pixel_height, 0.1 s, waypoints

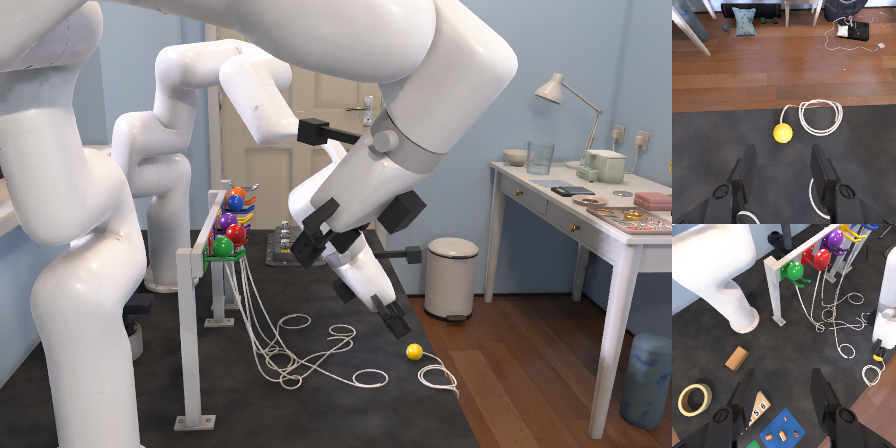R -6 209 620, -49 79 37, 61 0 79, 56. L 118 462 941, 59 81 3, 4 0 -100, 56. Camera 547, 1 29 96, 100 -2 0

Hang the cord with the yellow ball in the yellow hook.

R326239338500499500500 L405327065
